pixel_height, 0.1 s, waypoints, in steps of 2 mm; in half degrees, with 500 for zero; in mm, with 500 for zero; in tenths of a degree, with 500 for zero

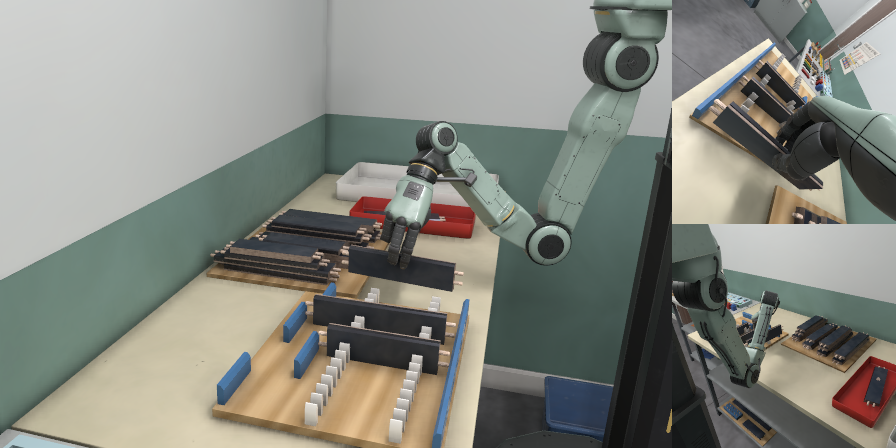R 150 500 1240, -19 98 9, -37 1 -93, 11, tips 20 41 148, 31 71 150, 8 71 150, -13 52 68. Base. Camera 1443, 1 33 94, 100 -2 0

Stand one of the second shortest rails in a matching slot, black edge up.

R399262472498489500489t501517494i499490497m499491496r500500500 B500500500
